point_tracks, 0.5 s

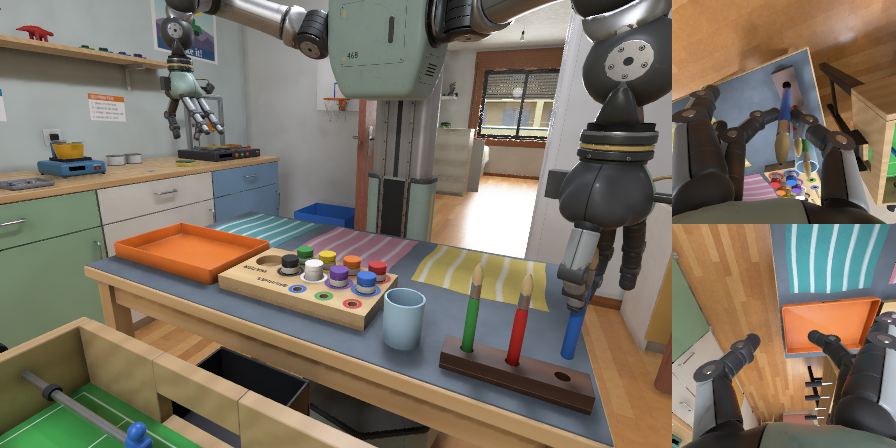R -390 -238 923, -2 96 28, 88 15 -44, 56, tips 0 -38 145, 23 99 132, 0 36 147, -23 99 132. L 275 76 395, 2 95 31, -78 21 -59, 8, tips 0 15 144, 23 -77 145, 0 -11 146, -23 -78 145. Base. Camera 318, 2 -96 -29
0: (181.0, 82.8, 0.889)
1: (175.6, 131.5, 0.940)
2: (195.8, 132.5, 0.906)
3: (0.000, -0.038, 0.145)
4: (0.023, 0.099, 0.132)
5: (0.000, 0.036, 0.147)
6: (-0.023, 0.099, 0.132)
10: (605.0, 185.5, 0.357)
11: (576.4, 295.3, 0.386)
12: (585.9, 287.2, 0.403)
13: (0.000, 0.015, 0.144)
14: (0.023, -0.077, 0.145)
15: (0.000, -0.011, 0.146)
16: (-0.023, -0.078, 0.145)
base: (0.000, 0.000, 0.000)

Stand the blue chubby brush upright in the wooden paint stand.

0: (180.9, 82.8, 0.889)
1: (175.4, 131.5, 0.940)
2: (195.8, 132.5, 0.906)
4: (0.023, 0.103, 0.128)
6: (-0.023, 0.103, 0.128)
10: (608.4, 162.7, 0.352)
11: (580.6, 274.4, 0.384)
12: (587.3, 269.2, 0.396)
13: (0.000, 0.002, 0.140)
14: (0.023, -0.078, 0.145)
15: (0.000, 0.007, 0.138)
